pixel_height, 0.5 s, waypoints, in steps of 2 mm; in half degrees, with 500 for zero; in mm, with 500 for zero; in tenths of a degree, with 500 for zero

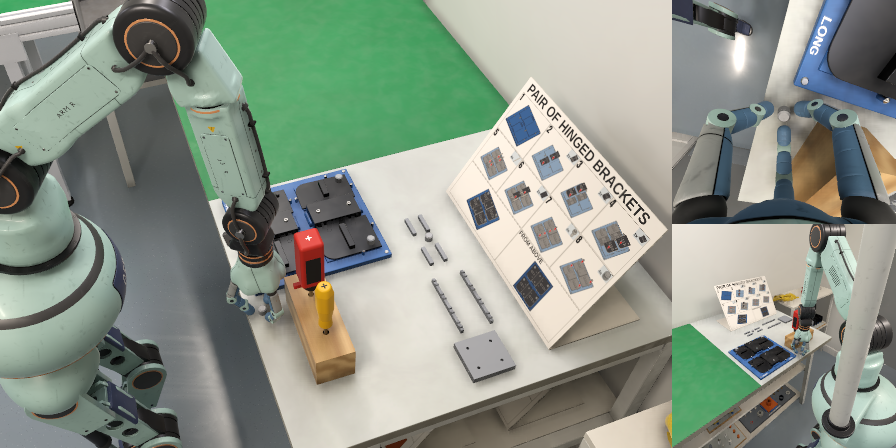R -142 1109 800, -1 100 0, 99 1 14, 28, tips 0 -22 147, 19 11 147, -19 11 146. Base. Camera 1927, 0 74 67, 100 1 0

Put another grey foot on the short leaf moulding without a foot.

R262306409500500500491t500505500i496498500m503498500 B500500500
